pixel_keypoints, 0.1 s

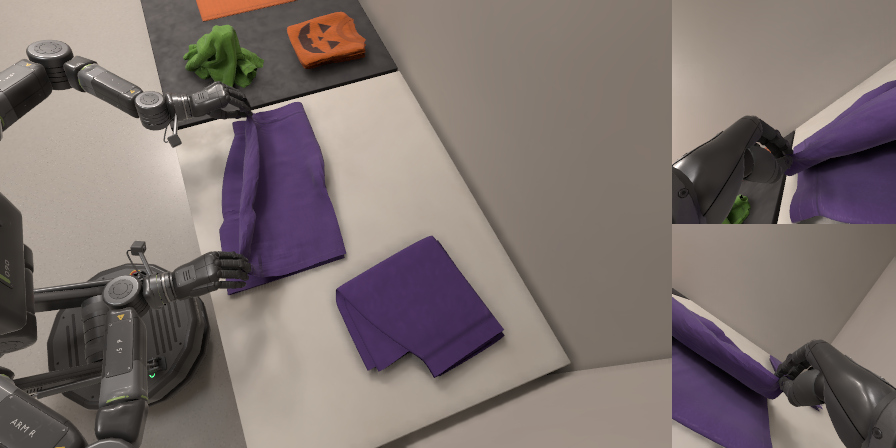R -206 92 839, 66 8 75, 67 -51 -54, 0, tips 14 51 120, 24 56 126, 3 58 126, -12 49 122, -28 51 110. L -242 -294 1031, 63 10 77, -70 51 50, 0, tips 16 -46 122, 22 -57 126, 5 -53 125, -13 -49 122, -28 -50 110. Base. Camera 1682, 2 -42 -91

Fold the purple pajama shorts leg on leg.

R349567510t506523485i496478490m502487493r500500500l500500500 L368313504t504470483i497523490m500509495r500499500l500500500 B500500500
